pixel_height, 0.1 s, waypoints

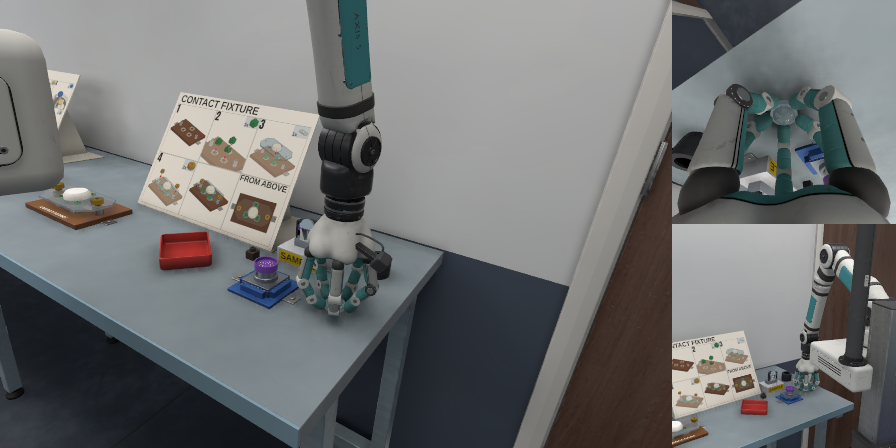R 29 357 551, 0 100 0, -93 0 37, 30, tips 0 -23 145, 22 -7 144, 14 19 144, -14 19 144, -22 -7 145. Base. Camera 370, 3 38 93, 100 -8 0

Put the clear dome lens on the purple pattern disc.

R334299013500500501484t500509496i488504494m493489494r507489494l512504494 B501500500
